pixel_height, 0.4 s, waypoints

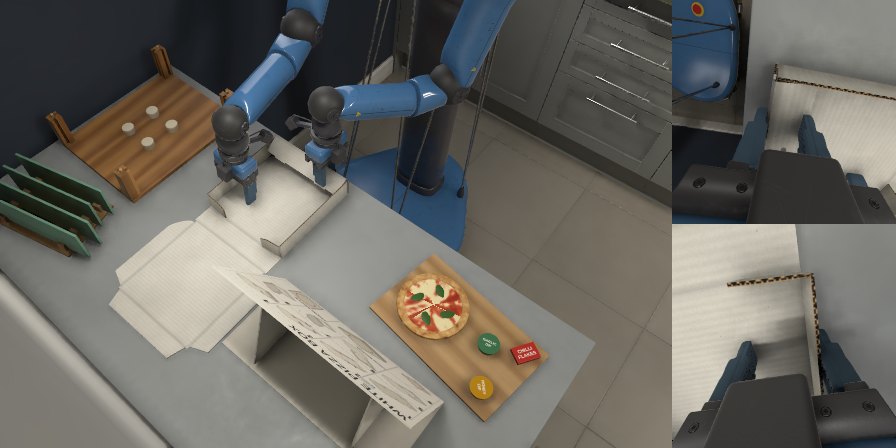R -248 1092 842, -6 100 -3, -77 -3 63, 66. L -35 1058 860, -2 100 -2, -64 -3 -77, 36. Base. Camera 1109, -1 83 56, 100 1 0

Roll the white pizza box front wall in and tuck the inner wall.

R237191013500500500499 L325175048500500499464 B500500499
